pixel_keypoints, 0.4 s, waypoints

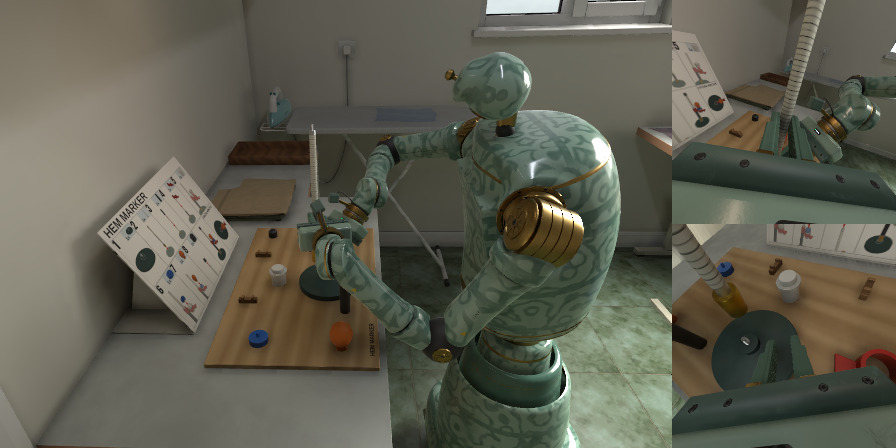R -32 84 1194, -60 79 -8, -60 -39 70, 20. L -47 -15 1071, -23 -40 89, 97 -11 20, 13. Base. Camera 713, -3 -87 -49

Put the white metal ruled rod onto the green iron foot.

R514492500491552500482542500 L504537510495497503487498506 B500500500
